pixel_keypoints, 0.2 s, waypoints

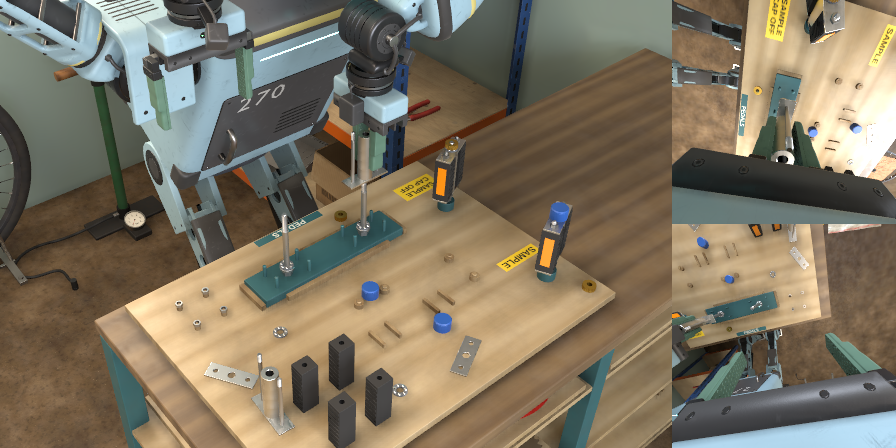R -167 -155 1103, 0 77 64, -79 39 -47, 110. L 48 -100 1292, 0 77 63, 62 50 -60, 23. Base. Camera 1762, 0 -77 -64

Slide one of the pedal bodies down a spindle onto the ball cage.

R359189500 L533303505535411510527402500 B500500500
